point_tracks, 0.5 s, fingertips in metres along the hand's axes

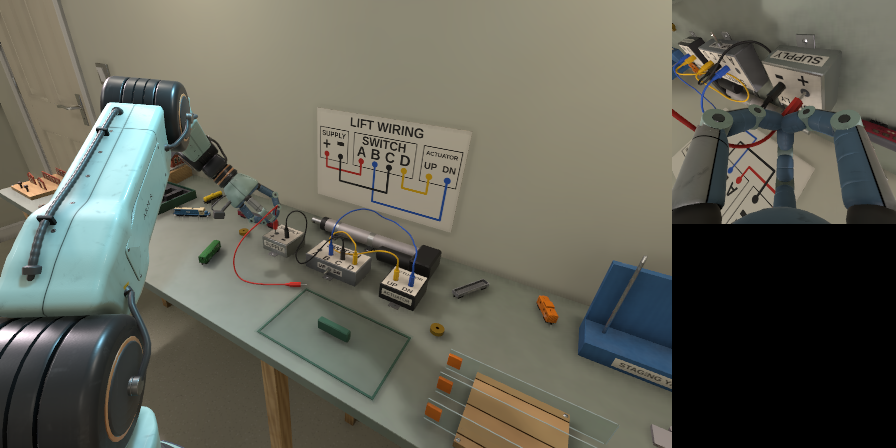R -161 -13 925, 71 65 28, -20 -20 96, 0, tips 0 -10 133, 5 2 131, -7 6 134. Base. Camera 1391, 2 -87 -49
0: (238.4, 187.2, 0.892)
1: (274.1, 218.8, 0.916)
2: (273.9, 217.4, 0.935)
3 thumb: (0.000, -0.010, 0.133)
4 index: (0.005, 0.002, 0.131)
5 middle: (-0.007, 0.006, 0.134)
base: (0.000, 0.000, 0.000)

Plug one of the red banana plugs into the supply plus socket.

0: (239.7, 188.6, 0.895)
1: (275.2, 220.0, 0.919)
2: (275.0, 218.6, 0.938)
3 thumb: (0.000, 0.001, 0.126)
4 index: (-0.005, -0.003, 0.123)
5 middle: (0.007, -0.004, 0.122)
